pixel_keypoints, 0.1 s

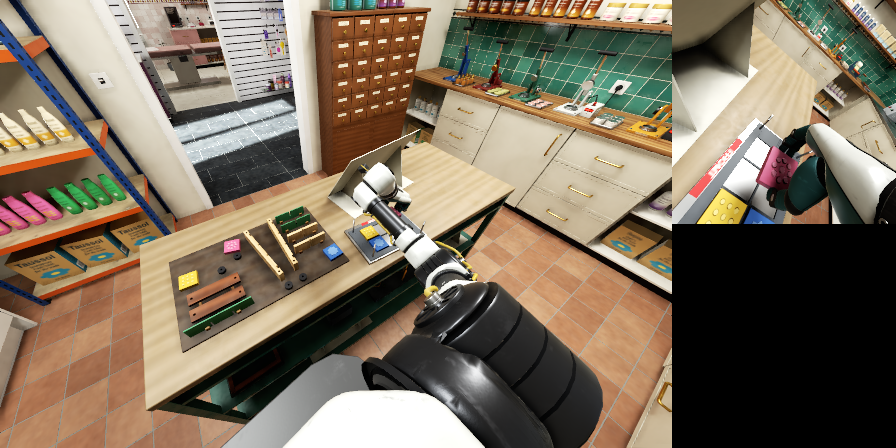R 206 -45 838, -1 70 72, 85 -38 37, 51, tips 15 13 124, 23 79 125, 6 80 125, -10 43 56, -22 41 51. Base. Head -40 46. Camera 693, 0 -69 -72

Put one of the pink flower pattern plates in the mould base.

R560441499549485503560477496t501514498i499492499m500492498r500500500l501499501 B492485479
